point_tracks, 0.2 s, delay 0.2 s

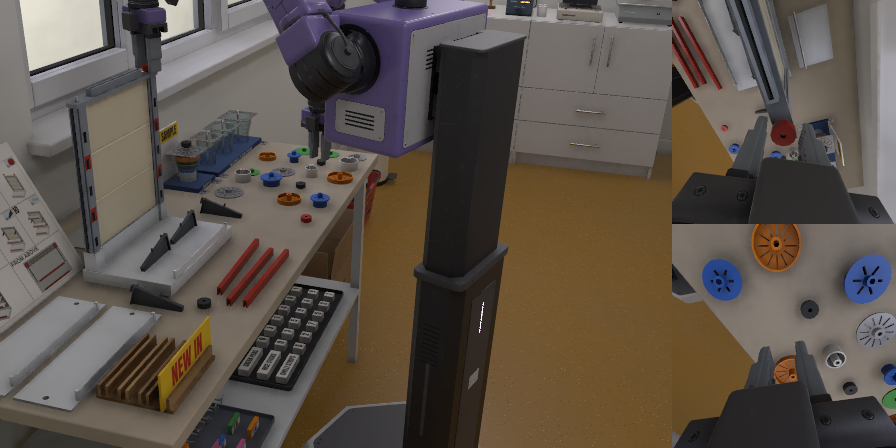R -44 -187 2008, -3 91 42, -82 -27 51, 27. L -409 -347 1627, -3 91 42, -74 -30 60, 38. Base. Camera 1521, 3 -91 -41
0: (319.7, 110.0, 1.958)
1: (325.7, 155.4, 1.996)
2: (311.6, 151.5, 2.020)
10: (142.7, 6.7, 1.577)
11: (139.3, 61.2, 1.644)
12: (155.0, 65.8, 1.609)
base: (0.000, 0.000, 0.000)

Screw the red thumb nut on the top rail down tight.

0: (319.7, 110.0, 1.958)
1: (325.7, 155.3, 1.996)
2: (311.6, 151.5, 2.020)
10: (143.1, 6.7, 1.577)
11: (144.7, 62.7, 1.633)
12: (150.1, 64.3, 1.621)
